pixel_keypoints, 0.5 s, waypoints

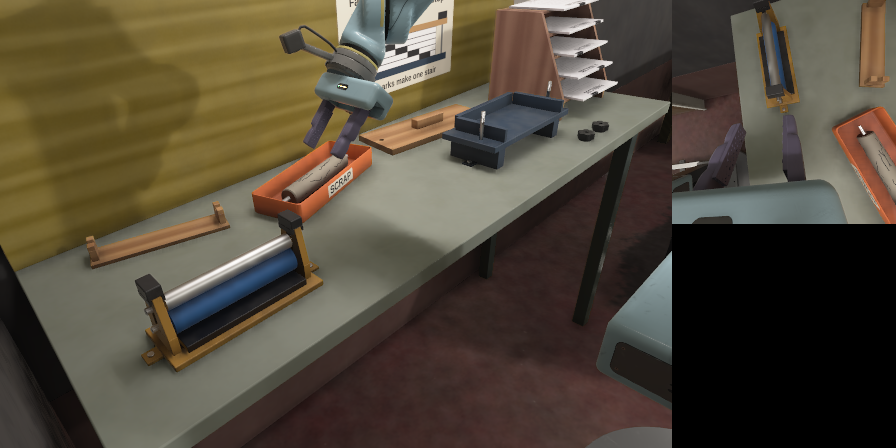R -28 -114 637, -47 88 1, -66 -35 67, 45. Camera 410, -7 -85 -52

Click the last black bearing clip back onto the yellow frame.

R523243501498370501467353501
